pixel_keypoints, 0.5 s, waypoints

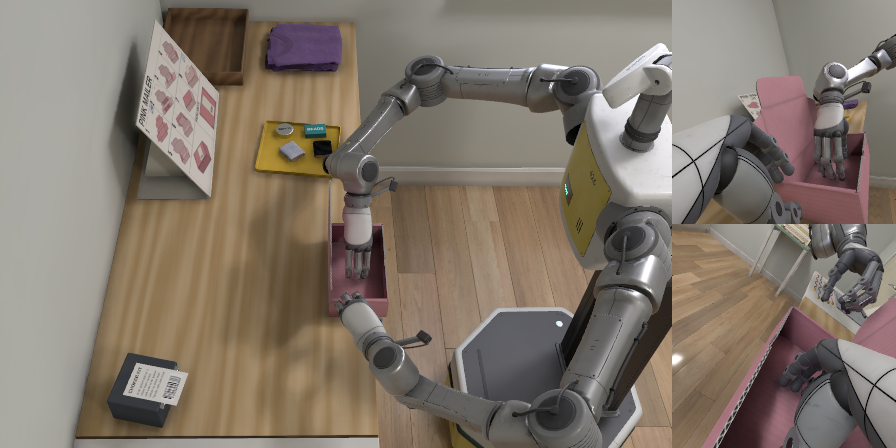R 60 89 1889, -3 65 75, -3 75 -66, 74, tips 11 5 133, 25 94 135, 6 97 135, -12 96 132. L 59 194 1681, 1 6 100, 61 79 -6, 30, tips 15 -28 134, 24 -74 136, 7 -73 136, -12 -74 131. Base. Camera 2292, 3 -65 -76

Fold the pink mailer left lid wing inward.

R526508505524534503523576506t500502500i500501500m500498501r500500500 L517673490529651492506634487t500500500i500500500m500500500r500500500 B500500500
